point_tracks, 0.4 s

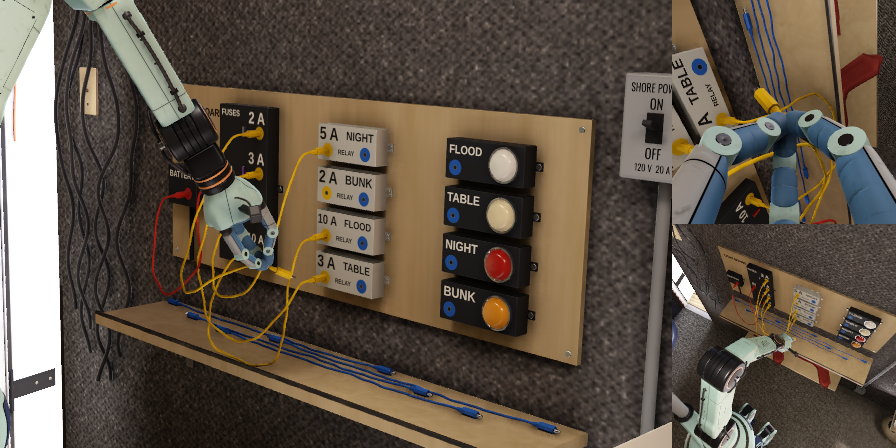R -116 55 1772, 43 78 46, -90 40 15, 0, tips 0 -3 147, 5 4 148, -5 4 148. Base. Camera 583, 2 -98 -18
0: (227.1, 198.4, 1.717)
1: (268.0, 255.0, 1.771)
2: (256.8, 260.0, 1.774)
3: (0.000, -0.003, 0.147)
4: (0.005, 0.004, 0.148)
5: (-0.005, 0.004, 0.148)
base: (0.000, 0.000, 0.000)

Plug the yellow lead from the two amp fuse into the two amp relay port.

0: (230.4, 188.9, 1.710)
1: (292.5, 229.8, 1.771)
2: (242.7, 255.7, 1.783)
3: (0.000, 0.038, 0.108)
4: (-0.040, -0.023, 0.086)
5: (0.040, -0.024, 0.086)
